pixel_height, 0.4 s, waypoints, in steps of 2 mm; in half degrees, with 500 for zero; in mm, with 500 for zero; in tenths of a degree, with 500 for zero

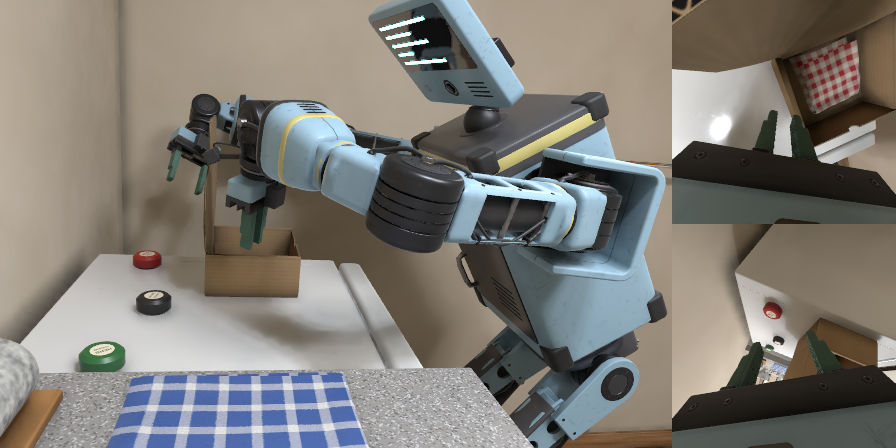R -326 224 1133, -2 73 -69, 75 46 47, 61. L -125 255 836, -10 97 20, 41 -14 90, 20. Base. Camera 1225, 2 25 97, 100 -9 0

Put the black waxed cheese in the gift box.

R173203479489540476525 L209264474502545514500
